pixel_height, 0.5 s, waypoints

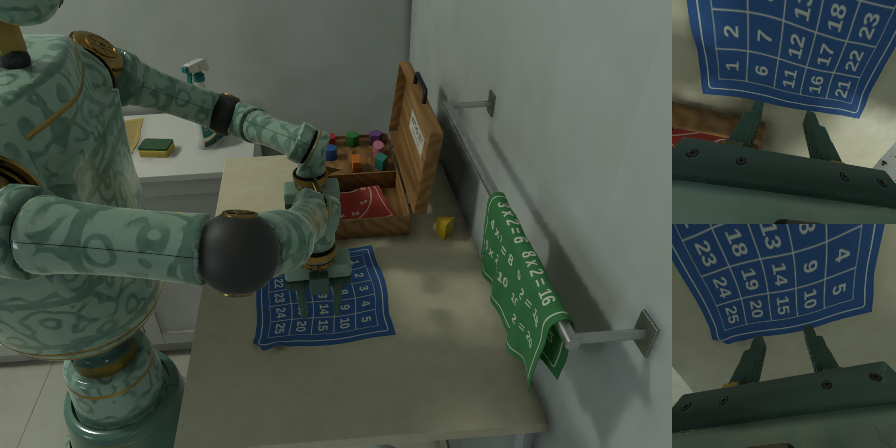R -54 734 719, -1 100 0, 99 1 11, 48. L -72 736 945, 0 100 -1, -100 0 -10, 51. Base. Camera 805, -2 60 80, 100 4 0

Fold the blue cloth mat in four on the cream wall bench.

R322331016500500500500 L314252015 B500500500
